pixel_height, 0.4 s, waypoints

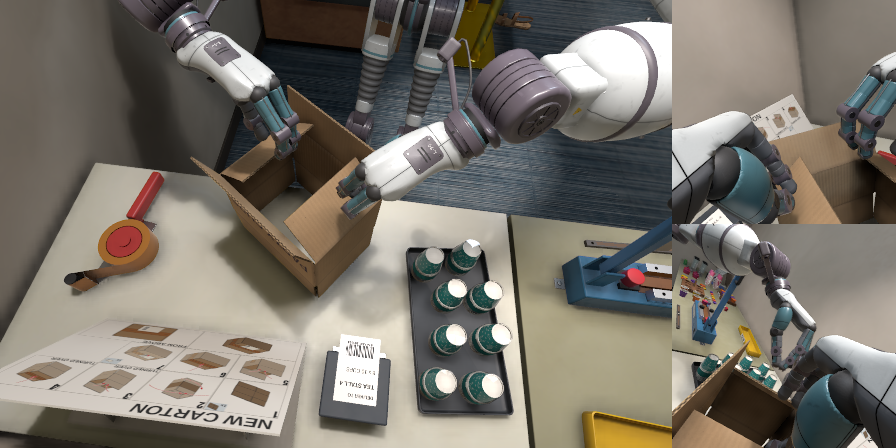R -89 467 395, 26 93 -25, 67 -36 -65, 51, tips 21 22 153, 30 93 154, 6 94 154. L 41 475 297, -43 89 15, 68 21 70, 0, tips 21 -51 153, 30 -66 155, 6 -65 154. Base. Camera 784, 3 89 45, 100 -3 0

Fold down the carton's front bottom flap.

R273136316500500500561t499460496i500546490m500531496 Lt501498499i500502500m500500500 B499500500
